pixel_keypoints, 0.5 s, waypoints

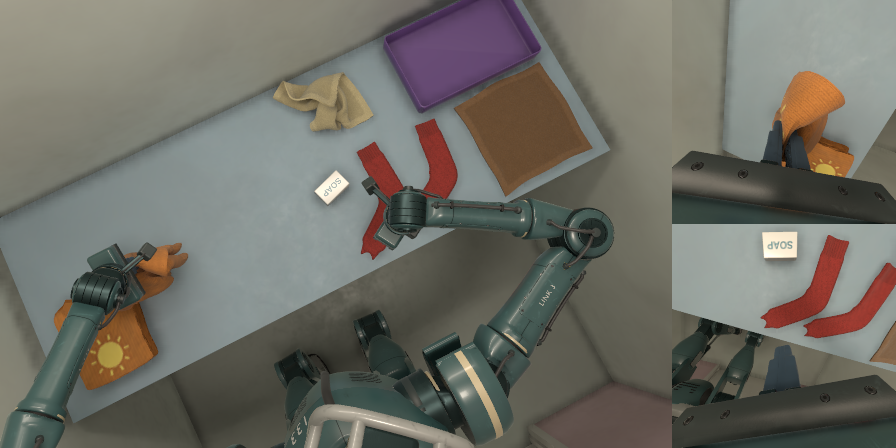R 121 3 1049, -1 12 99, 54 -83 11, 0. L -422 85 1008, -15 -14 98, 44 88 19, 6. Base. Camera 2061, 0 -13 -99

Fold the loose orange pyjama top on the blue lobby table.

R563490500552509500559493500 L278582500298566499293554500 B500500500
